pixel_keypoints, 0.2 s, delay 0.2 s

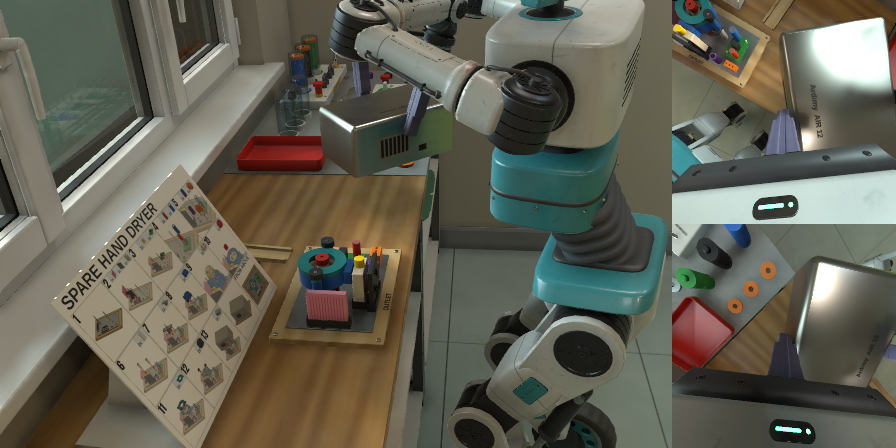R 66 -275 1586, 12 90 43, 46 33 -82, 0. L 157 -198 1443, -23 88 42, -45 -48 75, 0. Base. Camera 764, -8 -86 -50

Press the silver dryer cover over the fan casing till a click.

R523243498525320499532322495 L589273500570352501575358502 B500500528
